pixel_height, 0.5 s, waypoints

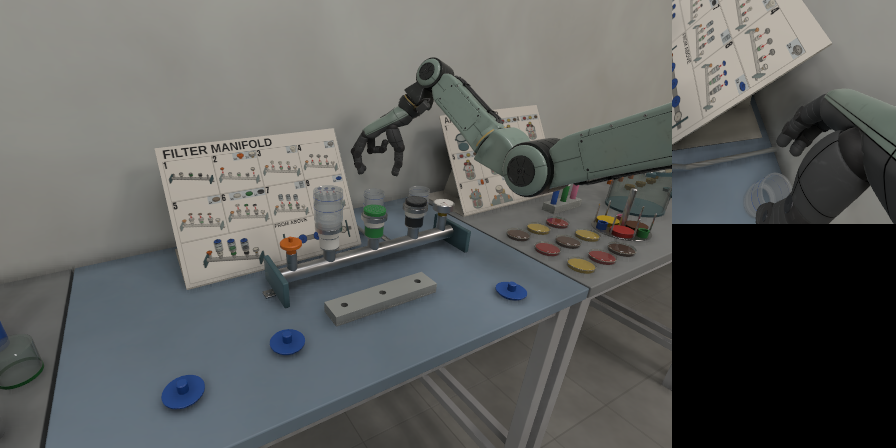R 111 314 996, 0 100 -1, -95 0 31, 70, tips 19 12 148, 31 101 150, 8 101 149, -14 48 79. Camera 473, 0 43 90, 100 0 0

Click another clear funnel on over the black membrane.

R376174128501496500501t500500500i500500500m500500500r500500499
